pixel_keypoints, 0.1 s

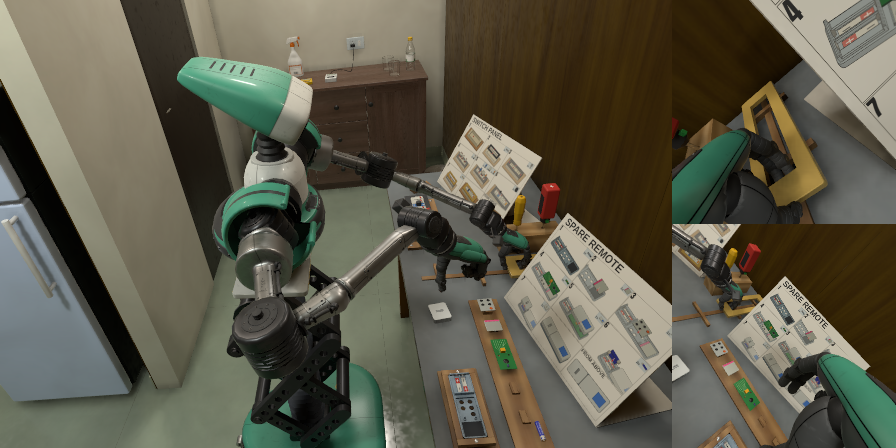R 260 116 989, 11 82 56, 91 -31 28, 66, tips 16 6 125, 23 87 126, 6 87 126, -10 40 66, -21 39 60. L 541 127 1435, 10 81 57, -99 9 5, 26, tips 15 -25 124, 23 -66 126, 7 -66 125, -9 -40 60, -21 -40 55. Base. Camera 993, -10 -82 -56

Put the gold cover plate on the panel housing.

R624512500603592499639569501t500500500i500500500m500500500r500500500l500500500 L679514499669561499680559500t503473491i498514496m499513495r499500498l500500499 B500500500
